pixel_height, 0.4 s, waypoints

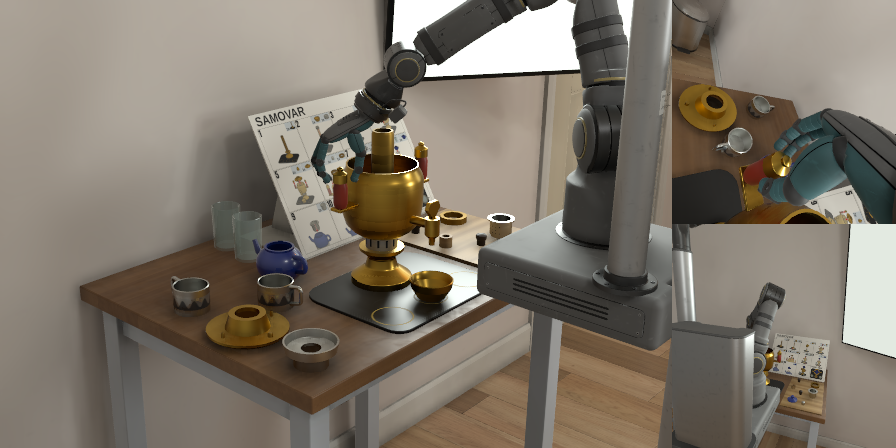R 5 498 1579, 0 100 0, -100 0 7, 33, tips 12 17 104, 20 62 105, 5 63 105. Base. Camera 730, 0 35 94, 100 1 0

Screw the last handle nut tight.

R339173235499412500501t500500500i500500500m500500500
